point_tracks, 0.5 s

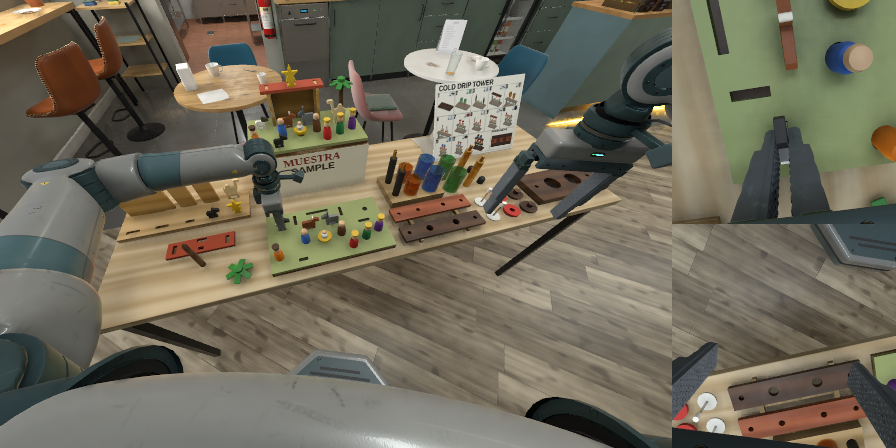R 396 -32 472, 0 60 80, -99 -9 7, 128. L -180 0 734, 0 60 80, 26 77 -58, 10. Base. Camera 638, 0 -60 -80
0: (570.9, 161.0, 0.376)
1: (560.3, 210.9, 0.467)
2: (486.5, 205.1, 0.476)
10: (271.8, 197.6, 0.638)
11: (280.5, 226.5, 0.725)
12: (279.4, 219.5, 0.742)
base: (0.000, 0.000, 0.000)

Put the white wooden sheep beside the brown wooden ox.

0: (570.8, 161.0, 0.376)
1: (560.3, 210.9, 0.467)
2: (486.5, 205.1, 0.477)
10: (272.5, 200.6, 0.648)
11: (280.7, 227.7, 0.737)
12: (280.0, 223.0, 0.749)
